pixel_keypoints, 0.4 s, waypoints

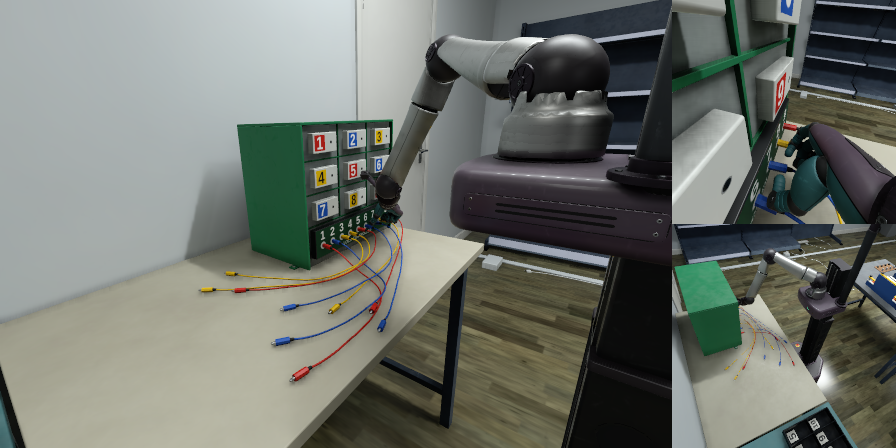R 150 -4 1147, -34 72 61, 67 -28 69, 17, tips 19 23 106, 17 68 108, 6 44 73, -10 40 65, -22 40 58. Base. Camera 418, -3 -95 -31

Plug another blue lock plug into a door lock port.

R574446444555490451559487445t498504500i500498500m500500500r500500501l501499502 B500500500
